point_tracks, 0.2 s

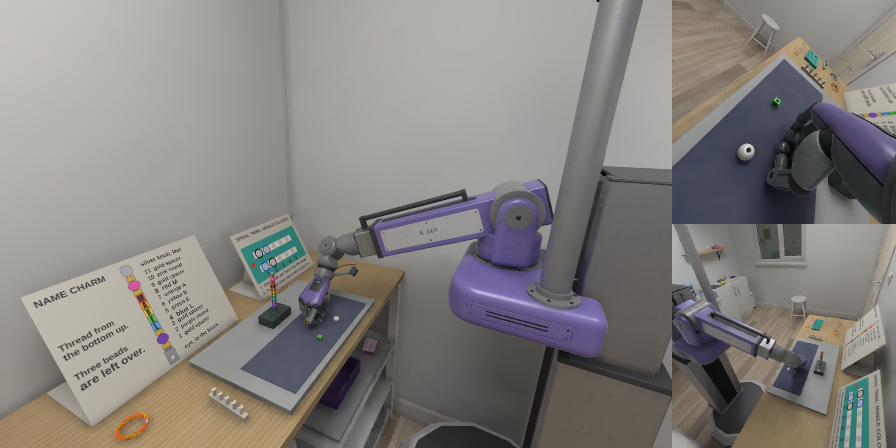R -54 301 965, 0 95 30, -49 27 -83, 8, tips 18 28 104, 18 67 105, 7 36 87, -8 32 78, -18 32 70. Camera 1398, 0 -95 -30
0: (316.6, 286.9, 0.929)
1: (319.7, 319.6, 0.977)
2: (314.8, 324.4, 0.953)
3: (0.018, 0.028, 0.104)
4: (0.018, 0.067, 0.105)
5: (0.007, 0.036, 0.087)
6: (-0.008, 0.032, 0.078)
7: (-0.018, 0.032, 0.070)

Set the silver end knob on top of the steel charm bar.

0: (316.7, 287.0, 0.929)
1: (319.2, 320.3, 0.975)
2: (315.4, 324.0, 0.957)
3: (0.018, 0.033, 0.104)
4: (0.019, 0.062, 0.104)
5: (0.007, 0.036, 0.086)
6: (-0.008, 0.031, 0.077)
7: (-0.018, 0.033, 0.070)
